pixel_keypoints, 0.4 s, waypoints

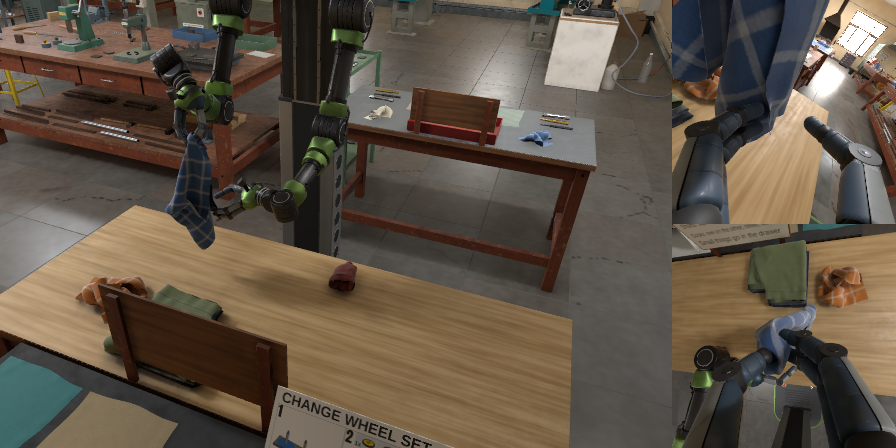R -412 -236 1468, -1 100 6, -96 -3 29, 0, tips 0 -7 145, 12 3 147, -12 3 147. L -369 -65 1623, -97 18 19, -2 -77 64, 44, tips 0 31 145, 12 -30 147, -12 -30 146. Base. Camera 1832, 3 -85 -53

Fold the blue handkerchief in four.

R354310500t500528483i500477487m500475486 L414457501380455503377481499t500501500i500499500m500500501 B500500500
